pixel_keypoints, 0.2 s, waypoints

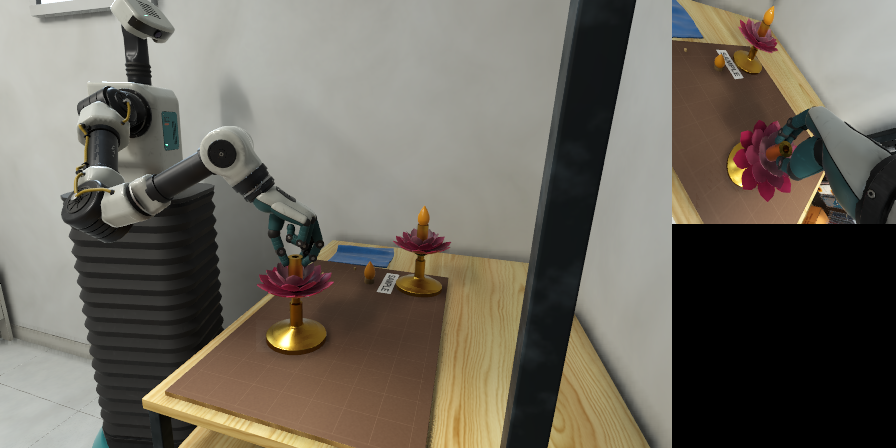R -76 62 681, 0 97 26, 99 -3 14, 16, tips 8 31 123, 24 59 124, 6 65 125, -10 42 56, -22 42 51. Base. Camera 407, 1 -97 -26

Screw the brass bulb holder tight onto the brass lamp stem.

R456453495451550496464549493t500500500i500501501m501500500r500499500l500500500 B500500500
